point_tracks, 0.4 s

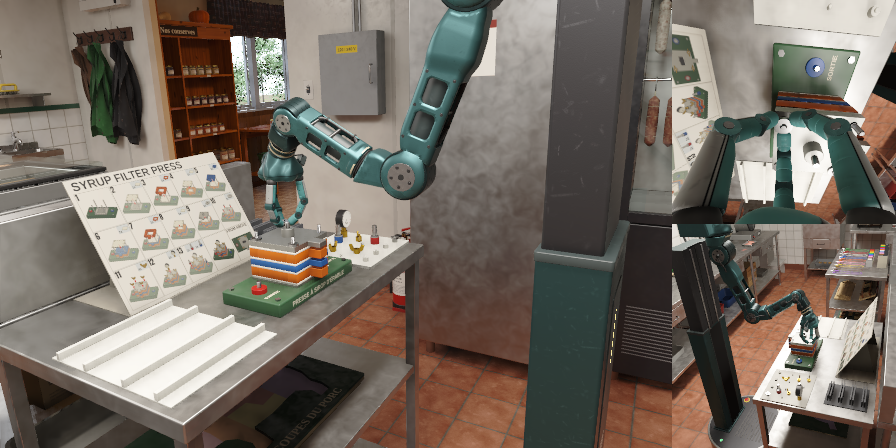R -118 -11 1176, 3 96 28, 55 22 -81, 16, tips 0 -16 152, 14 8 152, -15 8 152. Base. Camera 435, -4 -96 -27
0: (279.5, 165.7, 1.143)
1: (279.1, 216.5, 1.191)
2: (286.6, 219.9, 1.162)
3: (0.000, -0.016, 0.152)
4: (0.014, 0.008, 0.152)
5: (-0.015, 0.008, 0.152)
base: (0.000, 0.000, 0.000)

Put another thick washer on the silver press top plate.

0: (279.6, 167.0, 1.144)
1: (280.6, 218.4, 1.186)
2: (285.1, 220.4, 1.168)
3: (0.000, -0.009, 0.149)
4: (0.006, 0.002, 0.148)
5: (-0.006, 0.001, 0.147)
